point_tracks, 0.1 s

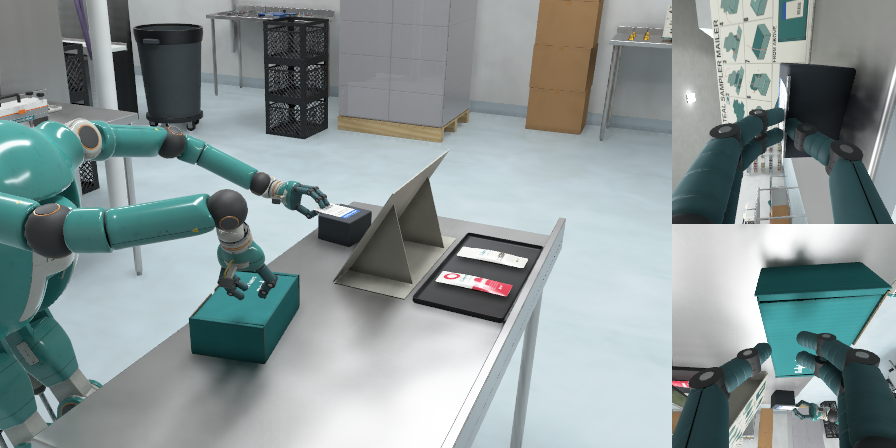R -168 133 1394, 9 67 73, -97 -10 21, 25, tips 0 -21 146, 12 21 146, -12 20 146. L -40 -51 2057, 83 31 -47, -10 90 42, 0, tips 0 8 145, 12 -6 147, -12 -7 146. Base. Camera 797, 1 -93 -37
0: (238.9, 251.0, 1.306)
1: (261.2, 291.1, 1.390)
2: (240.0, 288.4, 1.399)
3: (0.000, -0.021, 0.146)
4: (0.012, 0.021, 0.146)
5: (-0.012, 0.020, 0.146)
10: (288.7, 193.6, 2.114)
11: (320.9, 208.6, 2.061)
12: (321.5, 202.4, 2.053)
13: (0.000, 0.008, 0.145)
14: (0.012, -0.006, 0.147)
15: (-0.012, -0.007, 0.146)
base: (0.000, 0.000, 0.000)

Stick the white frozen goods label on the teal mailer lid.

0: (238.8, 250.9, 1.306)
1: (261.3, 291.0, 1.390)
2: (239.8, 288.3, 1.399)
10: (288.2, 190.4, 2.111)
11: (320.4, 205.3, 2.059)
12: (321.0, 199.0, 2.050)
13: (0.000, -0.002, 0.140)
14: (0.012, 0.003, 0.143)
15: (-0.012, 0.000, 0.143)
